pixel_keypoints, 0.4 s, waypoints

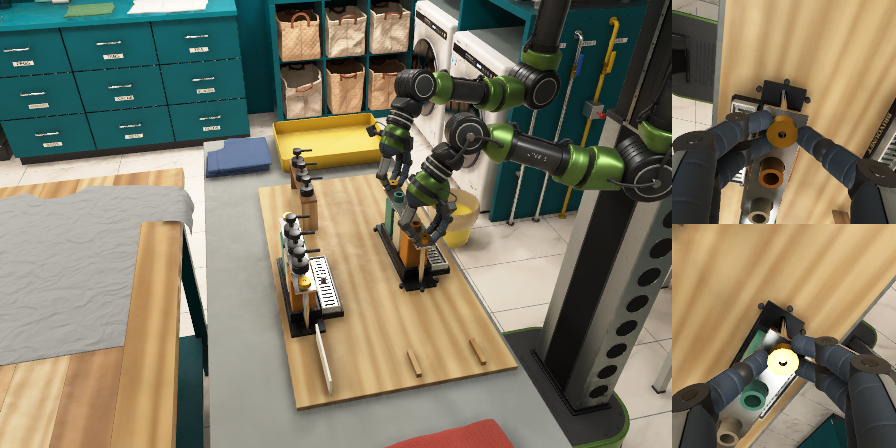R 140 -103 1302, 2 80 59, 64 -47 61, 18, tips 0 -21 145, 12 15 146, -12 15 146. L 185 24 1123, 2 81 59, -94 22 -27, 18, tips 0 18 144, 12 -18 146, -12 -16 146. Base. Camera 835, -1 -81 -59

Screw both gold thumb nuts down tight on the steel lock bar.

R558370500559443494552429503t500498499i500503500m500504500 L592443498586525486587507509t500501500i500498500m500499500 B500500500
